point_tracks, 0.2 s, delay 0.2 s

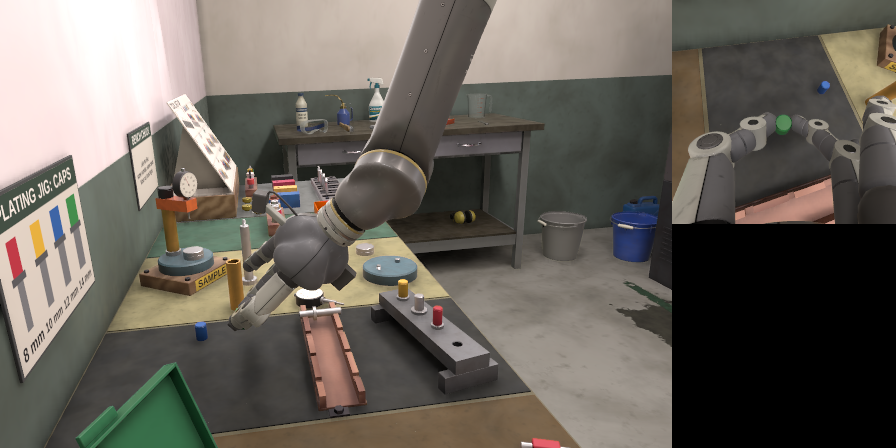R -123 118 723, -68 64 36, 15 -36 92, 13, tips 0 -20 175, 30 103 174, 0 16 177, -30 98 175. Camera 425, -4 -95 -30
0: (303.2, 255.2, 0.680)
1: (242.0, 314.7, 0.708)
2: (249.2, 302.5, 0.738)
3: (0.000, -0.020, 0.175)
4: (0.030, 0.103, 0.174)
5: (0.000, 0.016, 0.177)
6: (-0.030, 0.098, 0.175)

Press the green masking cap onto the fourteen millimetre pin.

0: (371.2, 236.3, 0.692)
1: (310.9, 290.4, 0.736)
2: (315.1, 283.8, 0.754)
3: (0.000, 0.004, 0.164)
4: (0.030, 0.108, 0.170)
5: (0.000, -0.021, 0.157)
6: (-0.030, 0.094, 0.176)
